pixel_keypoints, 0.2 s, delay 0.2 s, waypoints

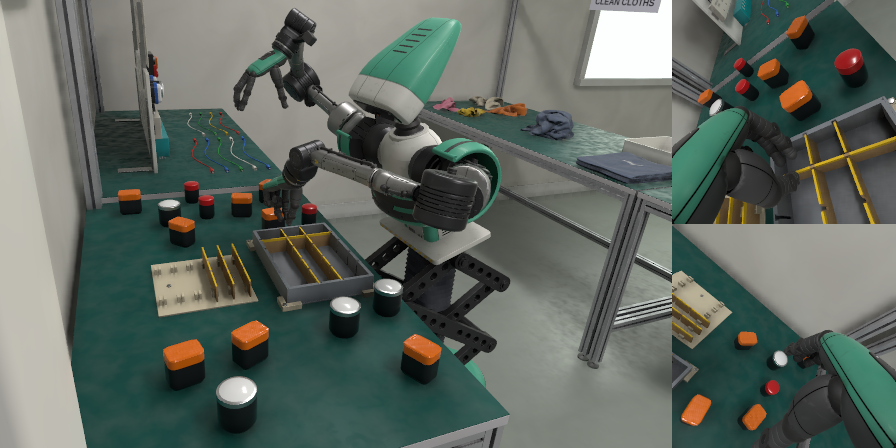R -186 -304 1298, -5 91 40, -89 14 -43, 96, tips 15 -12 123, 21 106 124, 4 106 125, -13 107 122, -28 104 102. L -121 -15 1239, -9 90 43, 56 40 -73, 12, tips 15 -34 124, 24 -60 126, 6 -60 125, -10 -41 64, -22 -40 56. Camera 590, 5 -91 -40

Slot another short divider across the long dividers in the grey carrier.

R427248500 L421430452427505455412500448t500500500i500501499m500499501r500501502l501500503
